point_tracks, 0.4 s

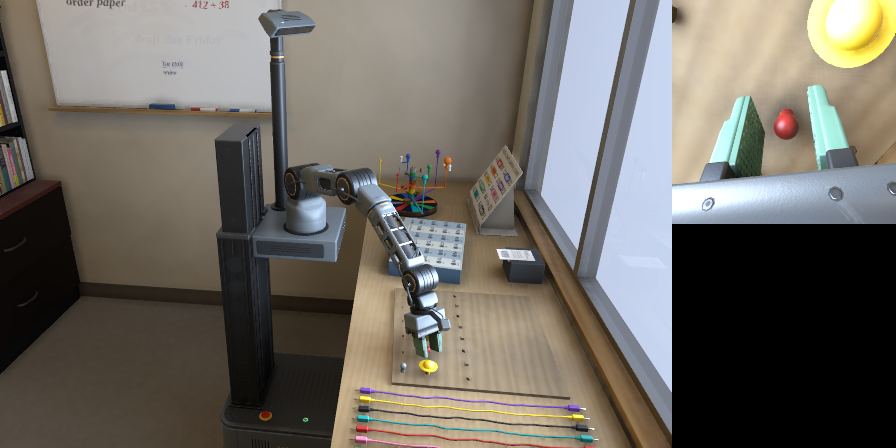R 242 327 1408, 14 98 15, -86 20 -47, 36. Base. Camera 896, 1 -92 -40
0: (422.1, 304.0, 1.390)
1: (435.8, 344.6, 1.421)
2: (419.2, 351.1, 1.395)
base: (0.000, 0.000, 0.000)

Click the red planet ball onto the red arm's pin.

0: (422.2, 304.1, 1.390)
1: (430.6, 346.7, 1.413)
2: (424.7, 349.1, 1.403)
